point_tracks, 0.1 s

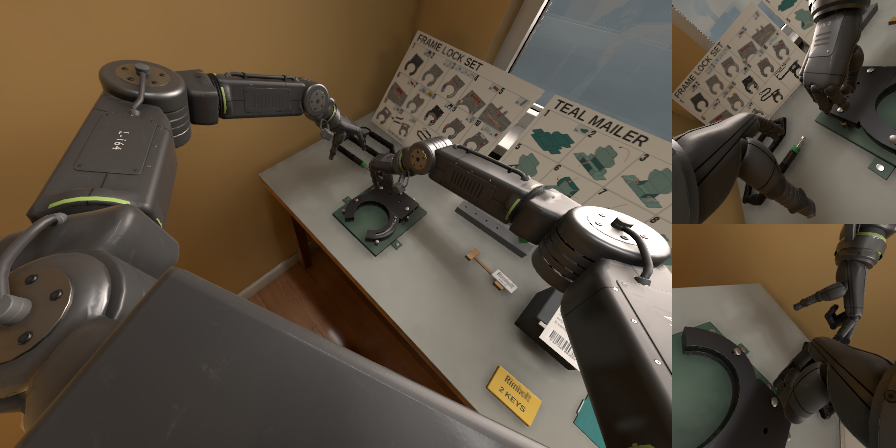R 115 -115 686, -1 45 89, -71 -63 31, 0, tips 18 37 67, 15 40 104, 5 37 63, -8 34 55, -19 32 50. L 33 -207 696, 0 54 84, -90 37 -24, 81, tips 13 11 103, 20 -89 104, 6 -90 105, -9 -33 55, -18 -33 50. Base. Camera 1368, 0 -54 -84
0: (383.9, 151.5, 0.579)
1: (378.6, 184.0, 0.683)
2: (373.2, 179.9, 0.689)
3: (0.018, 0.037, 0.067)
4: (0.015, 0.040, 0.104)
5: (0.005, 0.037, 0.063)
6: (-0.008, 0.034, 0.055)
7: (-0.019, 0.032, 0.050)
10: (348.4, 111.3, 0.595)
11: (330.5, 155.6, 0.684)
12: (361.9, 145.0, 0.708)
13: (0.013, 0.011, 0.103)
14: (0.020, -0.089, 0.104)
15: (0.006, -0.090, 0.105)
16: (-0.009, -0.033, 0.055)
17: (-0.018, -0.033, 0.050)
base: (0.000, 0.000, 0.000)

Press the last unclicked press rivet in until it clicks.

0: (392.2, 150.7, 0.593)
1: (383.0, 183.0, 0.696)
2: (377.9, 178.6, 0.702)
4: (0.015, 0.040, 0.105)
5: (0.005, 0.037, 0.064)
6: (-0.008, 0.033, 0.055)
10: (348.3, 111.3, 0.595)
11: (330.4, 155.6, 0.684)
12: (361.8, 145.0, 0.708)
13: (0.012, 0.011, 0.103)
